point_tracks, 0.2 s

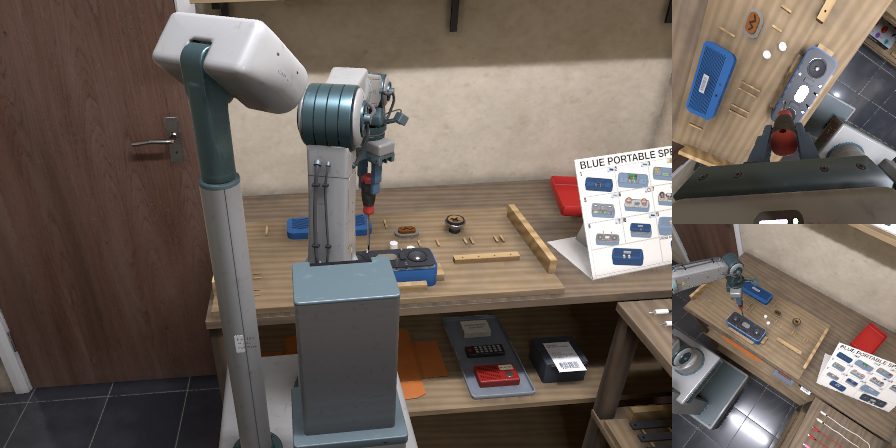R 76 -89 1287, 0 87 50, 63 38 -68, 31. Base. Camera 820, -2 -87 -49
0: (369.4, 135.5, 1.228)
1: (360.7, 180.9, 1.304)
2: (375.5, 188.3, 1.270)
base: (0.000, 0.000, 0.000)

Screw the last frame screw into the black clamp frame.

0: (368.8, 134.8, 1.227)
1: (364.6, 182.6, 1.293)
2: (370.4, 185.5, 1.280)
